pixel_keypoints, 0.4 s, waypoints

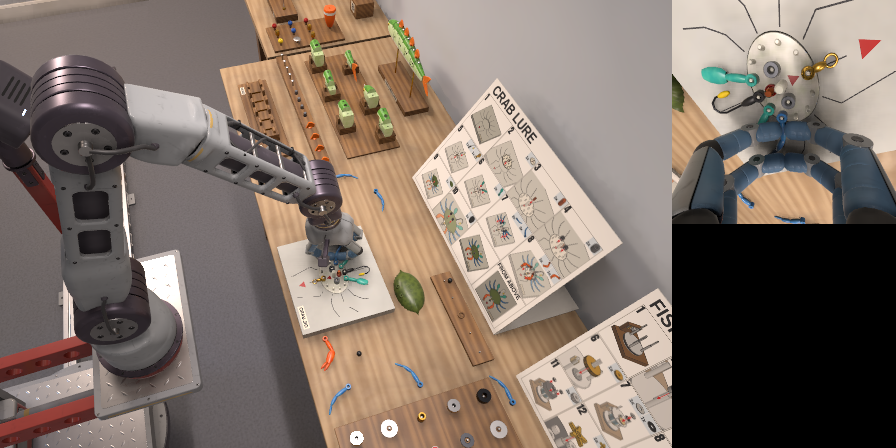R 3 57 1073, 14 46 88, -99 -1 16, 1, tips 18 -9 131, 18 8 130, -18 6 129, -18 -6 129. Camera 929, 1 -58 -82

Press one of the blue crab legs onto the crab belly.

R492497496506536496493536497t500499500i500501500m500501500r500499500
